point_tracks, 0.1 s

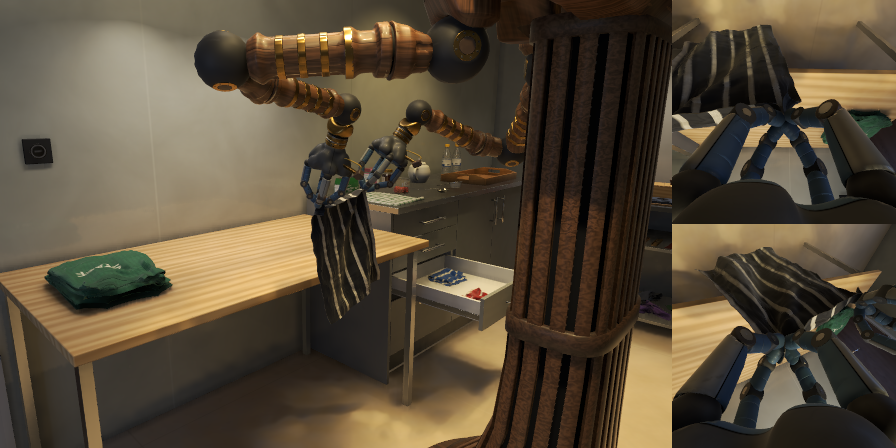R 98 -121 1521, -58 81 10, -81 -57 -13, 1, tips 0 -11 175, 10 2 174, -1 10 174, -10 -3 173. L -51 -65 1378, -27 84 46, -1 48 -88, 5, tips 0 14 174, 9 -1 172, -1 -11 172, -4 2 168. Base. Camera 1319, 0 -98 -22
0: (387.6, 154.3, 1.510)
1: (368.2, 187.1, 1.523)
2: (362.9, 183.2, 1.520)
3: (0.000, -0.011, 0.175)
4: (0.010, 0.002, 0.174)
5: (-0.001, 0.010, 0.174)
6: (-0.010, -0.003, 0.173)
10: (328.4, 163.6, 1.322)
11: (317.2, 202.7, 1.367)
12: (317.6, 198.9, 1.389)
13: (0.000, 0.014, 0.174)
14: (0.009, -0.001, 0.172)
15: (-0.001, -0.011, 0.172)
16: (-0.004, 0.002, 0.168)
base: (0.000, 0.000, 0.000)

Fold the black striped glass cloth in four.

0: (387.4, 154.0, 1.510)
1: (367.8, 186.6, 1.523)
2: (362.8, 183.0, 1.520)
3: (0.000, 0.011, 0.158)
4: (-0.021, 0.000, 0.148)
5: (0.000, -0.024, 0.146)
6: (0.022, 0.000, 0.147)
10: (328.3, 163.3, 1.322)
11: (317.1, 202.0, 1.369)
12: (317.4, 199.0, 1.387)
13: (0.000, -0.007, 0.159)
14: (-0.019, 0.000, 0.149)
15: (0.000, 0.018, 0.150)
16: (0.017, 0.000, 0.151)
base: (0.000, 0.000, 0.001)
